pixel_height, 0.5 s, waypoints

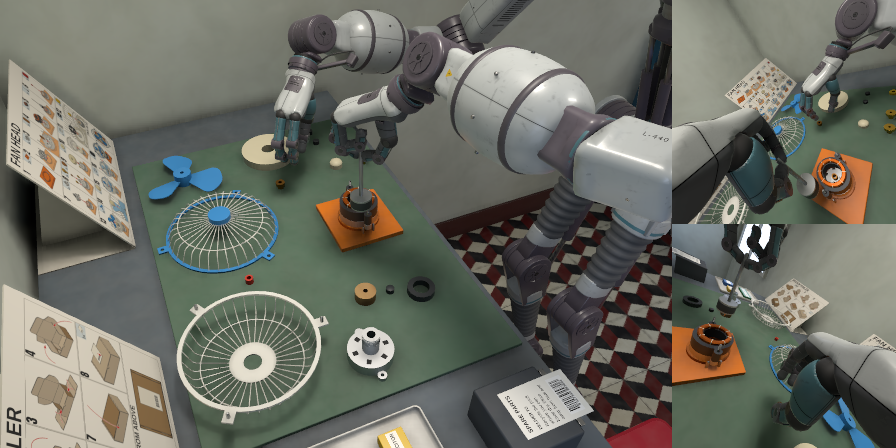R -105 740 1042, -7 98 -19, -39 -21 -90, 40, tips 21 28 153, 33 88 155, 9 88 155. L 29 627 849, -5 100 2, 96 6 -28, 0, tips 24 -45 133, 28 -67 135, 9 -56 78. Base. Camera 844, -1 68 73, 100 2 0

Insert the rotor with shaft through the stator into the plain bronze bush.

R295149104500500500501t500500500i500500500m500499500 L356142217500490500500t501493496i501507496m500500500 B500500500
